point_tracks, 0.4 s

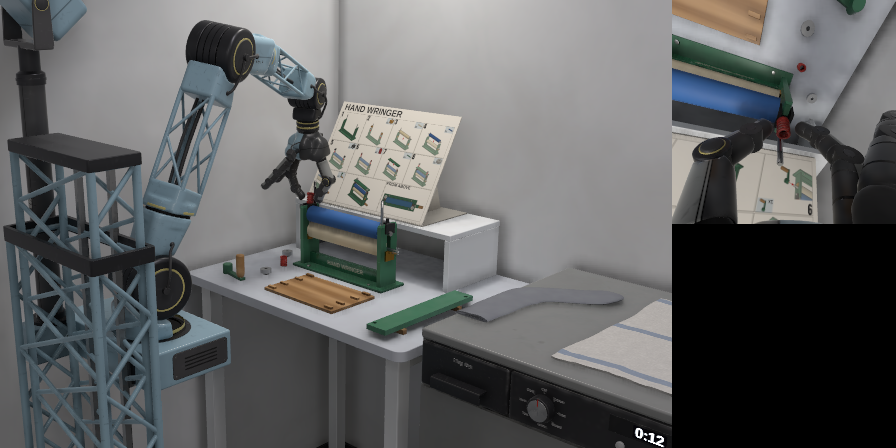R -71 -83 2412, 1 92 39, -86 -19 47, 30, tips 0 -28 176, 30 123 158, 0 26 178, -30 124 158. Camera 754, 0 -96 -26
0: (307.5, 149.7, 2.365)
1: (316.6, 193.7, 2.401)
2: (300.7, 190.5, 2.424)
3: (0.000, -0.028, 0.176)
4: (0.030, 0.123, 0.158)
5: (0.000, 0.026, 0.178)
6: (-0.030, 0.124, 0.158)

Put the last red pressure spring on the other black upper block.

0: (307.5, 147.3, 2.364)
1: (316.6, 191.4, 2.399)
2: (300.7, 188.2, 2.422)
4: (0.030, 0.125, 0.156)
6: (-0.030, 0.126, 0.156)
